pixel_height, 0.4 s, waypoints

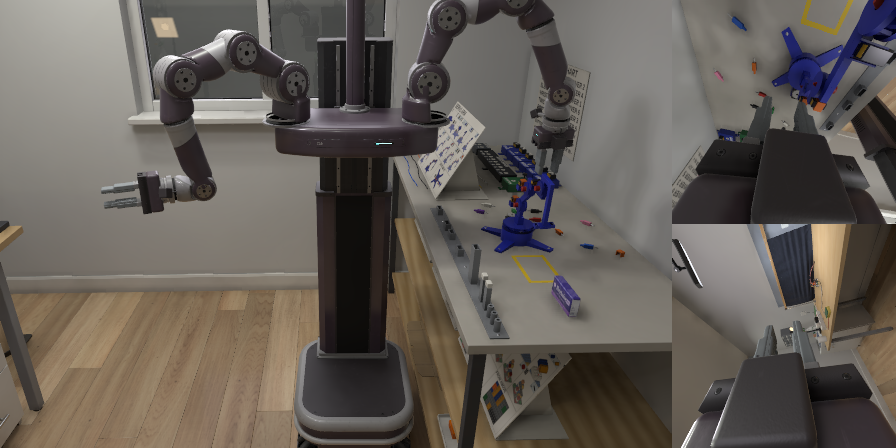R -551 475 1181, -94 0 -35, 3 100 -8, 26. L 591 489 1417, 4 99 15, -99 5 -9, 34. Base. Camera 725, 0 42 91, 100 1 0

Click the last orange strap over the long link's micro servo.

R108196250 L580175224497491495500 B500500500
